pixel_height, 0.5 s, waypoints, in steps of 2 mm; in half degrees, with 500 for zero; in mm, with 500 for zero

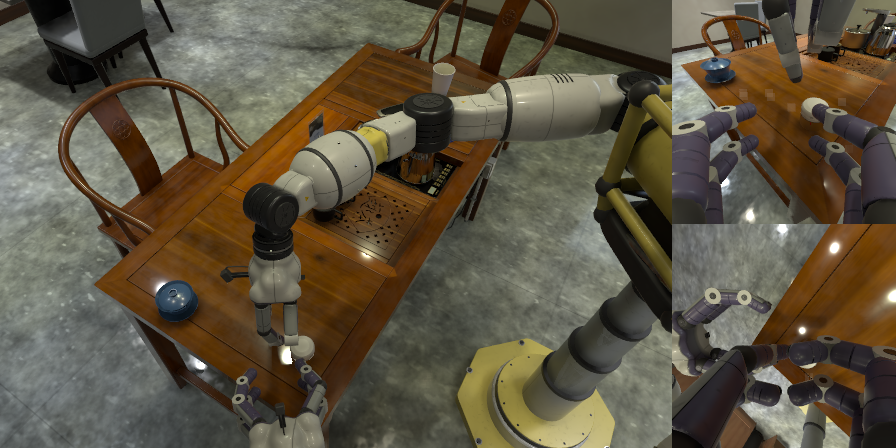R -114 1014 499, 1 93 -37, -9 37 92, 0, tips 0 0 235, 29 18 173, -29 18 173, -29 -18 173. L -116 1084 423, -20 41 89, 98 0 22, 87, tips 29 56 235, 29 -56 235, -29 -56 235, -29 56 235. Camera 1911, 1 77 64, 100 -2 0

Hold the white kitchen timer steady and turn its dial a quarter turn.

R284333448500499500500i500500500m500500500r500499499 L283377413500499500499t500500500i500500500m500500500r500500500
